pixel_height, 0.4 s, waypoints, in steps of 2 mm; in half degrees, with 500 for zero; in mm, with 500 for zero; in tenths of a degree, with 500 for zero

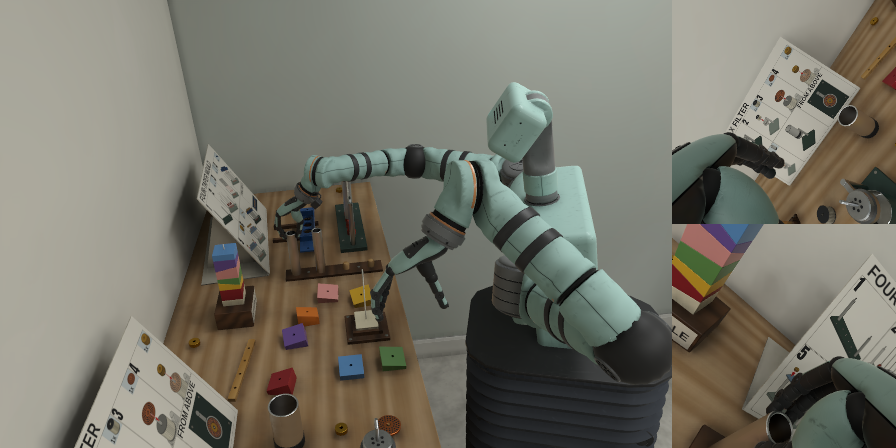R -187 734 1329, 0 100 -1, -99 0 16, 19, tips 13 23 104, 21 54 105, 5 55 105. L 68 525 696, 3 98 -21, 100 -1 10, 81, tips 13 10 103, 18 -89 104, 3 -90 105. Base. Camera 1748, -4 47 88, 100 9 0

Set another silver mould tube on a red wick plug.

R288221526500500500485t501517495i498491497m500492497 L410306611 B500500500
